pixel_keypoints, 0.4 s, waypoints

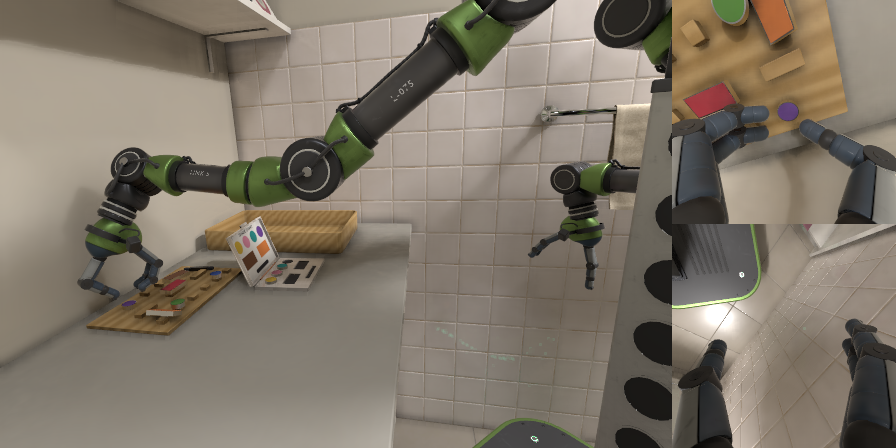R 588 112 953, -12 85 50, -54 -48 69, 126, tips 0 -75 146, 12 74 147, -12 74 147. L -400 135 705, 7 95 29, -66 26 -70, 29, tips 0 24 130, 12 -23 131, -12 -22 131. Base. Camera 1130, -5 -96 -26

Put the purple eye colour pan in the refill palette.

R743504500i500500500m500500500 L277515498277611495305597492t500500500i500500499m500500499 B500500500
